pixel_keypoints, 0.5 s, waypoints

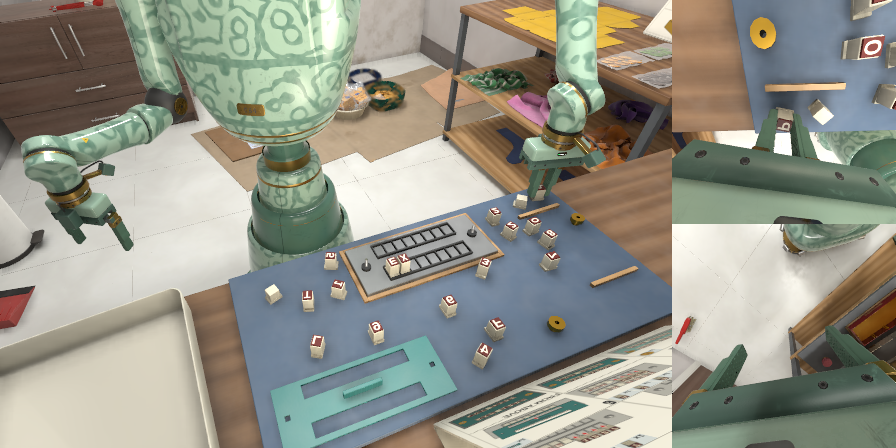R -504 36 850, 5 73 69, 97 11 -19, 110. L 438 -74 846, 4 73 69, -99 10 -4, 19. Base. Camera 585, -5 -73 -69

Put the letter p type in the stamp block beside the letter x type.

R240460500 L723363483697438485710435484 B500500500
